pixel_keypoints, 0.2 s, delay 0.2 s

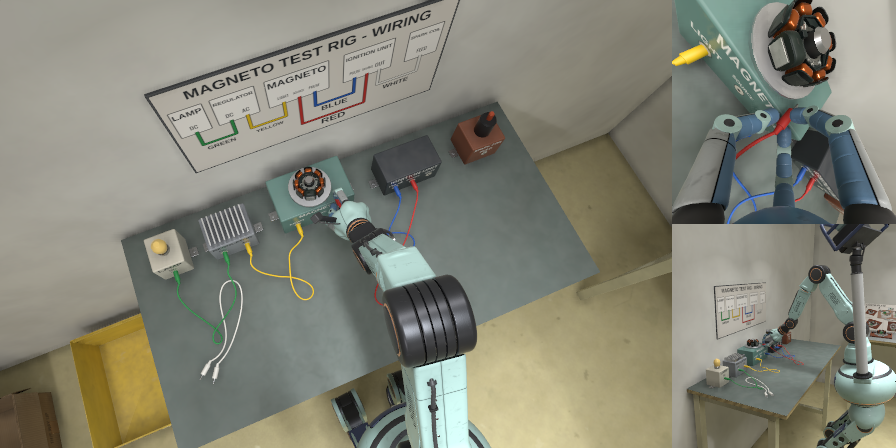R 7 -53 1150, -28 -43 86, 68 -72 -13, 16, tips 0 -15 146, 14 8 146, -14 8 146. Base. Camera 2003, 1 -32 -95

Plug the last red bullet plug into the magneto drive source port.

R518503508498472503506461503t500499501i499500500m500500500 B500500500
